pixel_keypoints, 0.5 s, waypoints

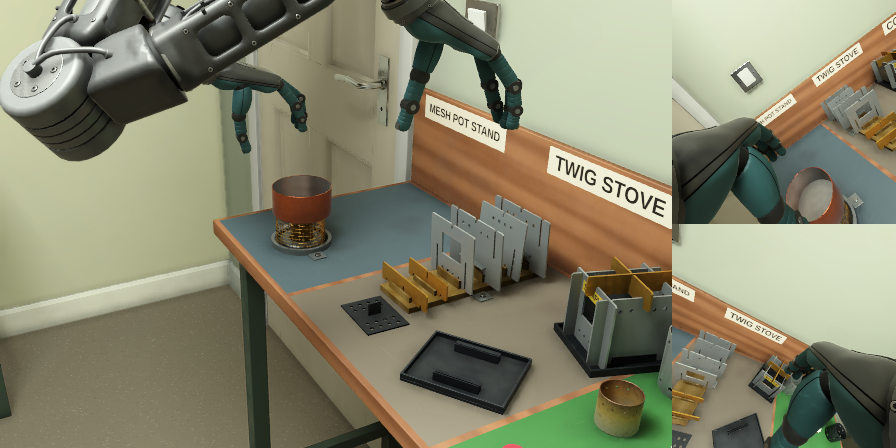R 134 -121 852, 0 91 42, 98 -9 20, 96, tips 15 -12 123, 21 106 124, 4 106 125, -13 107 122. L -99 -142 1185, 23 83 50, -88 39 -25, 80, tips 15 1 124, 21 -94 126, 4 -94 125, -12 -95 122. Base. Camera 571, 0 -91 -42

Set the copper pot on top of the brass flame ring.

done
